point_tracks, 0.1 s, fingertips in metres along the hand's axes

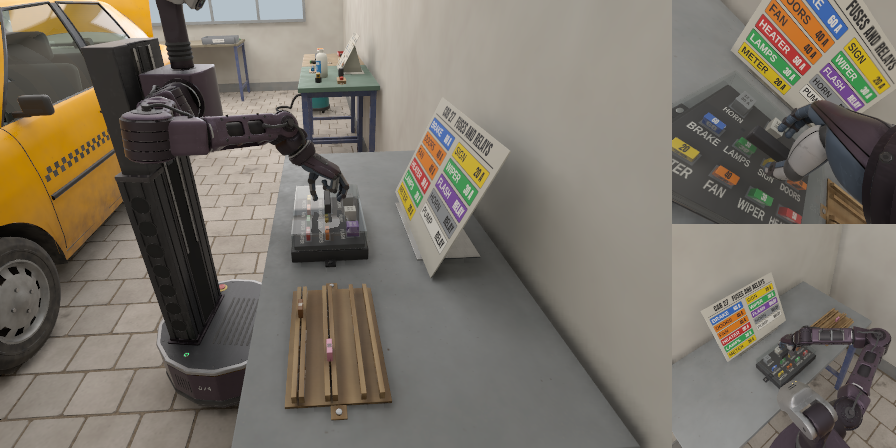R -21 -68 939, 2 86 51, 100 -4 2, 45, tips 12 10 104, 20 67 105, 5 67 105, -9 34 51, -18 33 47. Base. Camera 526, -2 -86 -51
0: (324.7, 148.1, 0.878)
1: (313.4, 195.7, 0.938)
2: (339.8, 194.7, 0.940)
3 thumb: (0.012, 0.010, 0.104)
4 index: (0.020, 0.067, 0.105)
5 middle: (0.005, 0.067, 0.105)
6 ring: (-0.009, 0.034, 0.051)
7 little: (-0.018, 0.033, 0.047)
base: (0.000, 0.000, 0.000)

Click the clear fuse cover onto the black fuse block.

0: (324.4, 135.6, 0.863)
1: (313.0, 184.8, 0.923)
2: (339.7, 183.8, 0.925)
4 index: (0.020, 0.068, 0.105)
5 middle: (0.004, 0.068, 0.105)
6 ring: (-0.009, 0.035, 0.053)
7 little: (-0.017, 0.033, 0.048)
